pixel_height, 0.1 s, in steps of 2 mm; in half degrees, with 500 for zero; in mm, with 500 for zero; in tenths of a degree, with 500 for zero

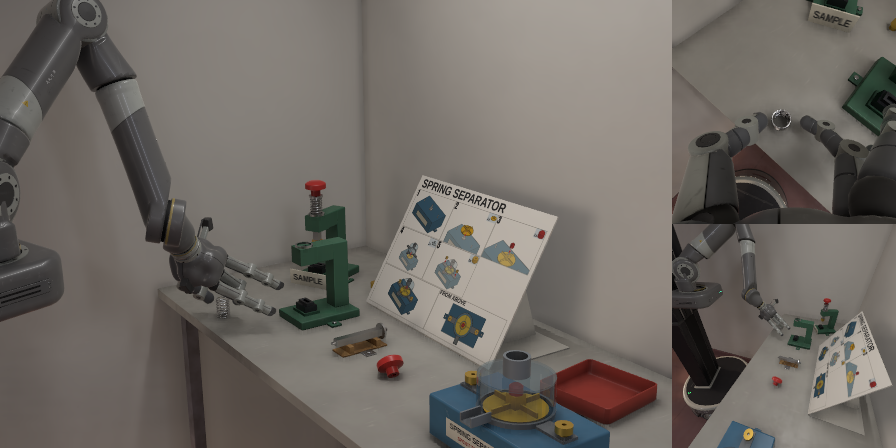R -258 659 1807, 25 77 59, 94 -4 -35, 44, tips 0 -35 176, 30 124 157, 0 33 178, -30 125 157. Base. Camera 1528, -1 27 96, 100 3 0

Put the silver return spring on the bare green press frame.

R221303426500500500495t500503499i500497502m500496500r500499501
